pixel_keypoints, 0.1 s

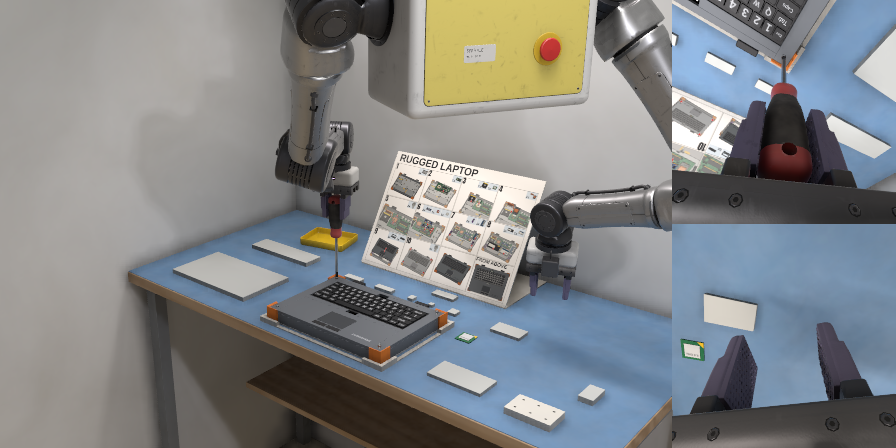R 435 130 1696, 7 87 49, 94 10 -31, 52. L 0 -29 1905, 1 94 34, -94 -11 33, 31. Base. Camera 829, -1 -94 -34

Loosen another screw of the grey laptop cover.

R715518500 L499399498495474497502475500 B500500500
